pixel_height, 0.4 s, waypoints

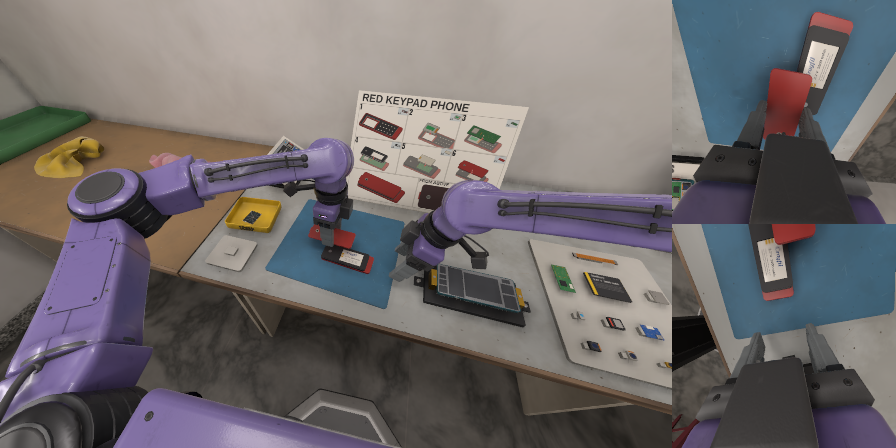R 143 452 290, -32 94 11, 34 1 94, 60. L -10 457 380, 0 100 0, -33 0 -94, 48. Base. Head 11 48. Camera 504, 0 75 67, 100 0 0

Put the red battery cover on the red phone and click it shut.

R399261052 L348250038499501500490 B500500500 E499500
